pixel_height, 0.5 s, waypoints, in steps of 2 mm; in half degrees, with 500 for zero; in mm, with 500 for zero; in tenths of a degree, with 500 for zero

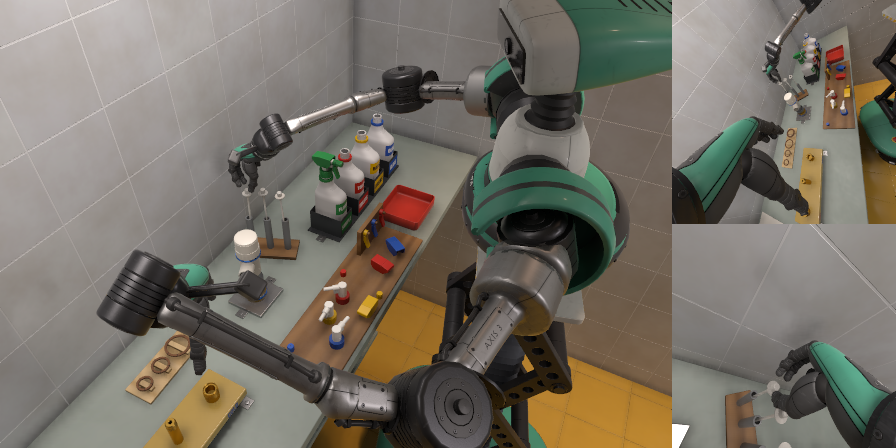R -235 781 1011, -6 100 2, -72 -6 69, 22, tips 15 28 124, 24 65 125, 6 66 125, -10 40 66, -21 39 60. L -187 564 419, 0 100 0, 11 0 -99, 96, tips 15 12 123, 21 -106 124, 4 -106 125, -13 -107 122, -28 -104 102. Base. Camera 1823, -1 67 74, 100 2 0

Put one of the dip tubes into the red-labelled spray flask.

R245187515500500500484t500508500i500489500m500492500r500500500l500500501 L202326630 B500500500
